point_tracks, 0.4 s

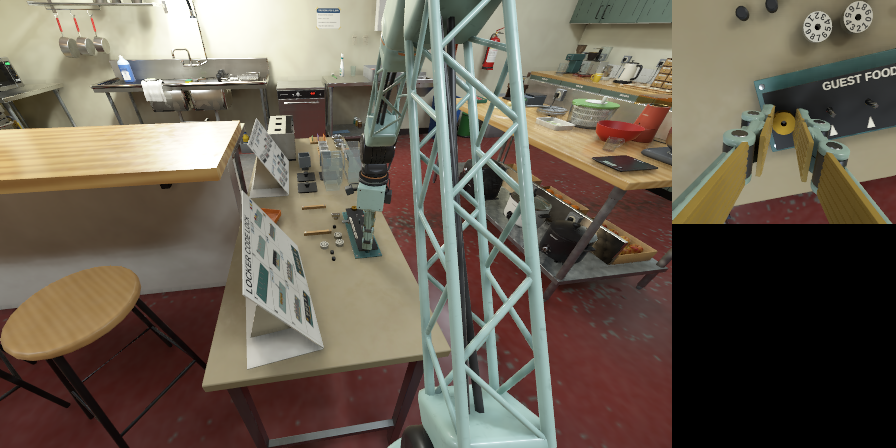R 114 59 977, 0 81 58, 22 -57 79, 24. Base. Head -31 36. Camera 680, 0 -81 -59
0: (369.4, 211.5, 0.906)
1: (366.1, 243.4, 0.959)
2: (367.6, 235.8, 0.994)
base: (0.000, 0.000, 0.000)
head: (-0.538, 0.628)

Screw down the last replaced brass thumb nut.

0: (369.4, 211.5, 0.906)
1: (364.9, 240.7, 0.971)
2: (368.8, 238.3, 0.982)
